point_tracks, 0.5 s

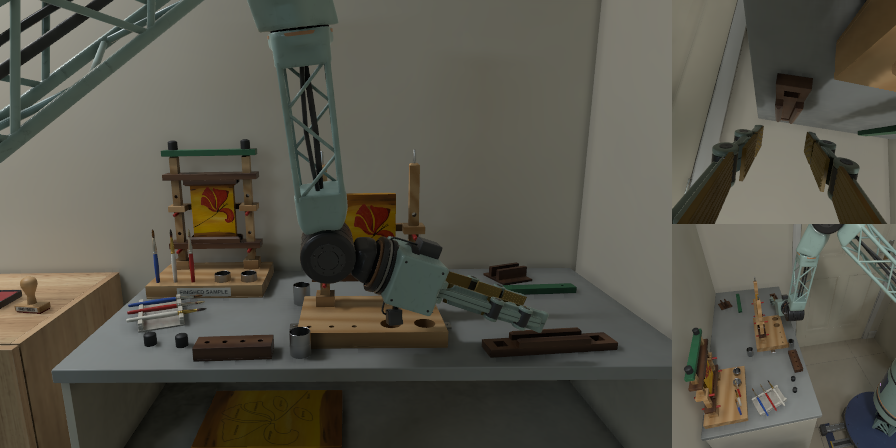R 305 141 810, 94 30 15, -8 -22 97, 64. Base. Camera 402, -2 -97 -23
0: (453.4, 287.6, 0.792)
1: (530.9, 318.6, 0.769)
2: (507.9, 298.7, 0.851)
base: (0.000, 0.000, 0.000)

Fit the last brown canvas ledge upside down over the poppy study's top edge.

0: (452.4, 308.1, 0.801)
1: (529.3, 339.1, 0.776)
2: (507.1, 317.4, 0.859)
